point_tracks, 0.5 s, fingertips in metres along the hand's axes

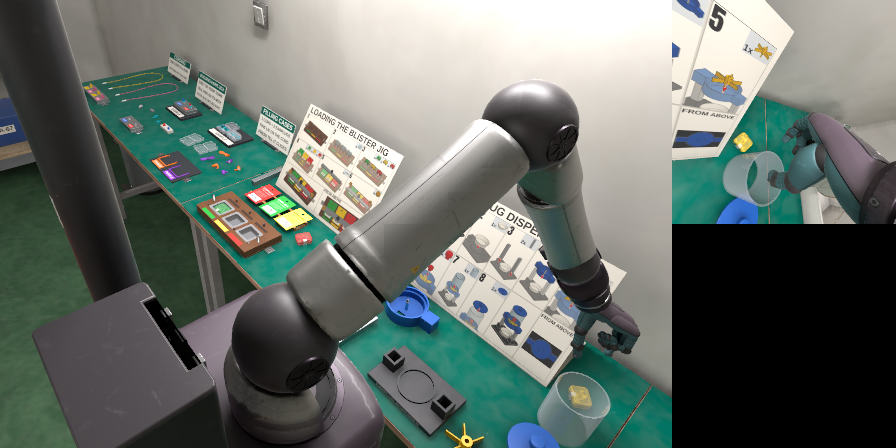R 490 241 863, -5 91 42, 99 -1 14, 31, tips 15 15 125, 15 78 125, 6 44 74, -10 40 66, -21 39 60. Base. Camera 1683, 5 -78 -62
0: (612.9, 296.7, 0.813)
1: (581.1, 350.4, 0.860)
2: (605.7, 349.2, 0.867)
3 thumb: (0.015, 0.015, 0.125)
4 index: (0.015, 0.078, 0.125)
5 middle: (0.006, 0.044, 0.074)
6 ring: (-0.010, 0.040, 0.066)
7 little: (-0.021, 0.039, 0.060)
base: (0.000, 0.000, 0.000)

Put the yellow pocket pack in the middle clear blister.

0: (610.7, 319.2, 0.887)
1: (580.6, 366.8, 0.935)
2: (603.6, 366.2, 0.941)
4 index: (0.015, 0.079, 0.125)
